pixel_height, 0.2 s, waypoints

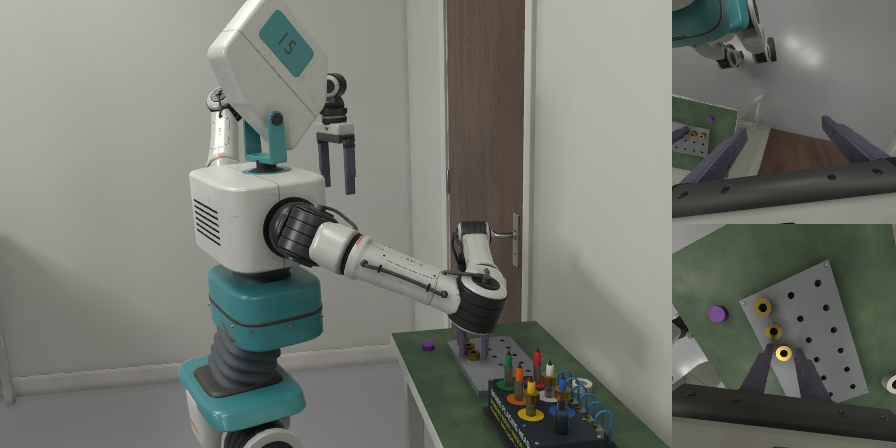R 267 619 1354, 0 100 0, 90 0 -44, 37. L -12 309 1732, 0 100 0, -46 0 89, 128. Base. Camera 652, -1 23 97, 100 5 0

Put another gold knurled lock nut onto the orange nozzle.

R473351030500500500483 L337185343 B500500500
